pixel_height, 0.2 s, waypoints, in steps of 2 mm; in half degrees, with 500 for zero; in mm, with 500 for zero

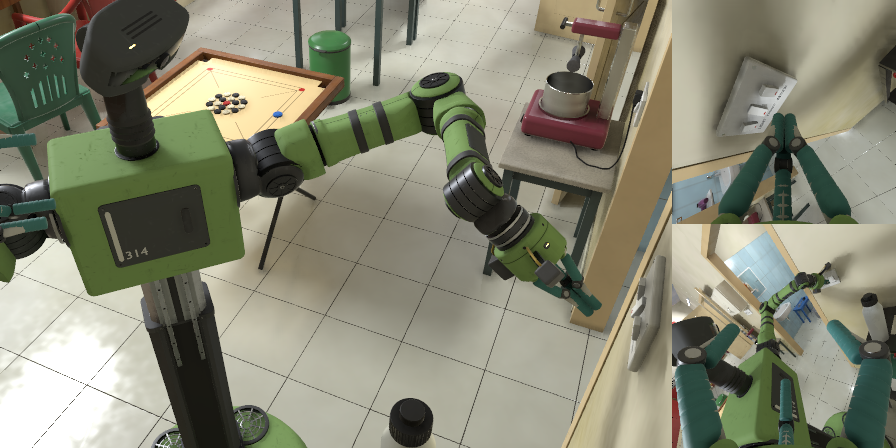R -339 456 587, 95 7 32, 31 8 -95, 102. L 346 672 595, 72 59 -35, -65 40 -65, 2. Camera 1990, 0 66 75, 100 1 0

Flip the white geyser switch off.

R046188767 L604313656500500500498
